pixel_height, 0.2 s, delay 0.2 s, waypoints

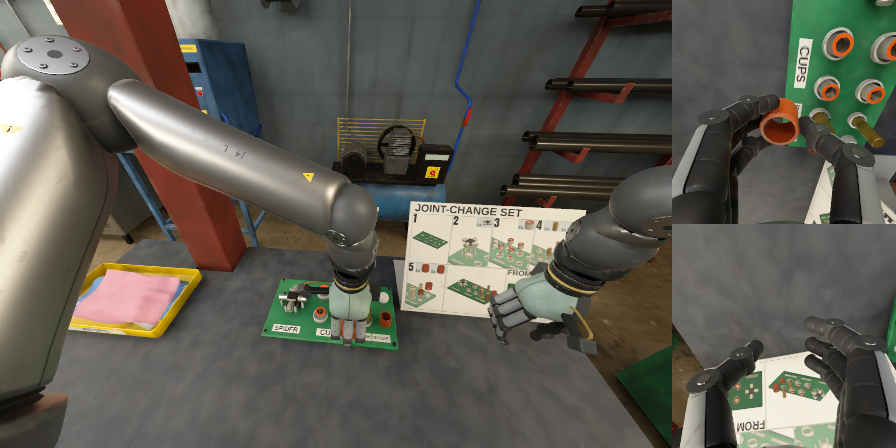R 356 429 220, 0 100 0, -97 0 23, 42, tips 0 -30 145, 23 29 147, 0 29 146, -23 29 147. L 26 463 251, 1 100 0, 10 0 99, 33, tips 0 22 144, 23 -13 145, 0 -28 147, -23 -16 145. Base. Head 6 37. Camera 561, 0 61 79, 100 0 0

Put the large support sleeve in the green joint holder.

R518329131500500500501t500500500i500500500m500500501r500500500 L358317101501500501486t500481493i500504498m500522494r500508497 B499501500 E499502
